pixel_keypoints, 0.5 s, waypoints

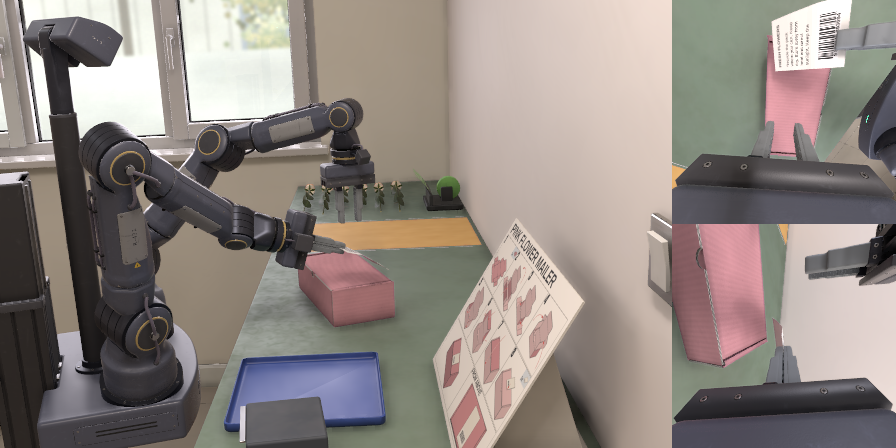R 4 48 1580, 88 18 44, 25 -97 -9, 0. L 30 -17 1703, 5 97 24, -95 12 -28, 28. Base. Camera 602, -5 -97 -25

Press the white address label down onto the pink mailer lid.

R434518583486529573487512571 L510407500 B500500500
